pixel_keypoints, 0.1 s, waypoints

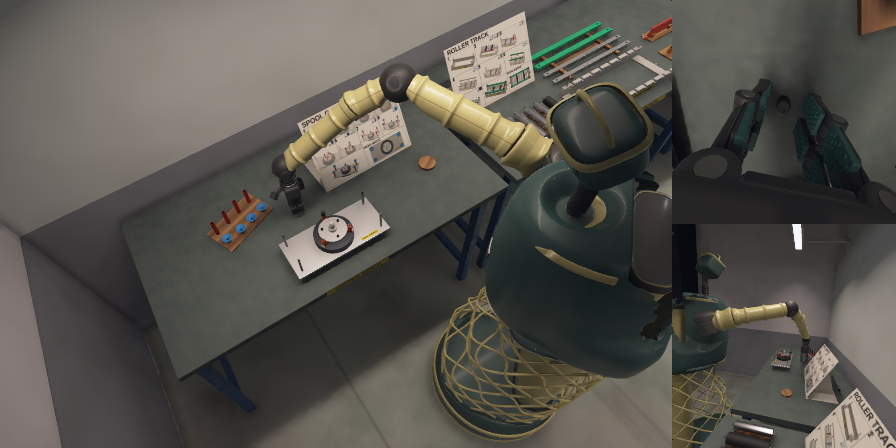R -155 -74 1760, 11 54 83, -36 -76 54, 36. Base. Camera 2289, -11 -55 -83

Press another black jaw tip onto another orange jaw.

R455446508463482507458466507 B500500500
